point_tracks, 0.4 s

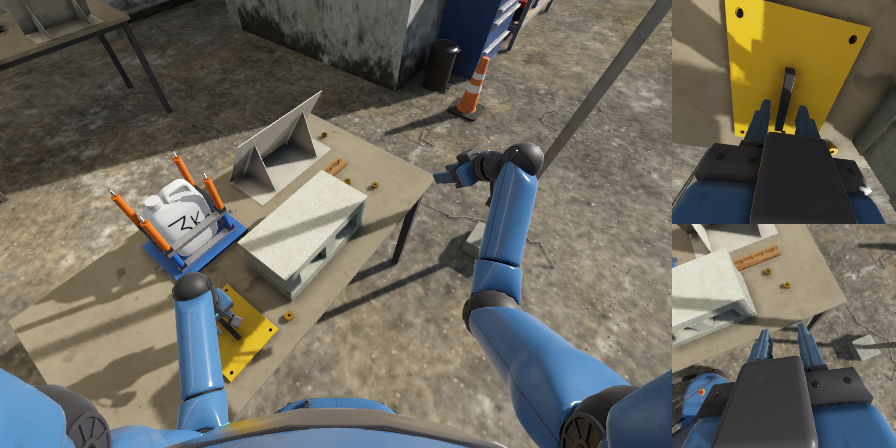R 295 -136 825, -37 -4 93, 79 -54 29, 38. L -315 274 846, 0 59 81, 62 -63 46, 38. Base. Head 0 54. Camera 910, 0 -58 -81
0: (479.5, 166.9, 0.713)
1: (436.3, 178.1, 0.816)
2: (450.9, 167.7, 0.833)
10: (207.6, 305.4, 0.749)
11: (230.3, 313.2, 0.859)
12: (213.8, 329.5, 0.833)
base: (0.000, 0.000, 0.000)
head: (0.001, 0.948)

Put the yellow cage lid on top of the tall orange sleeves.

0: (479.4, 166.9, 0.714)
1: (436.2, 178.1, 0.816)
2: (450.9, 167.7, 0.833)
10: (211.5, 310.4, 0.773)
11: (233.1, 317.1, 0.883)
12: (217.2, 333.0, 0.857)
